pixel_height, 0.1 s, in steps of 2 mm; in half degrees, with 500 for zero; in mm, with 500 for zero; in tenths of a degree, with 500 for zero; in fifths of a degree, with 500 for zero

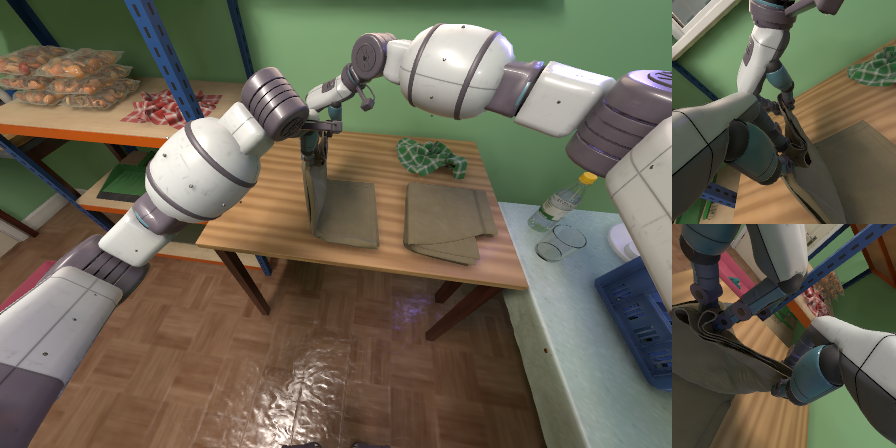R -34 391 670, -1 95 31, -99 -6 15, 0, tips 25 44 155, 30 65 155, 11 61 155. L -68 389 540, 0 99 16, -6 16 -99, 0, tips 21 -43 154, 31 -64 155, 5 -59 153. Base. Head 0 52. Camera 1385, 0 78 62, 100 0 0

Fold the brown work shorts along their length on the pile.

R317126501503493495500t501541482i499474488m496487493 L308155498501500500501t504462483i497527487m502510494 B500500500
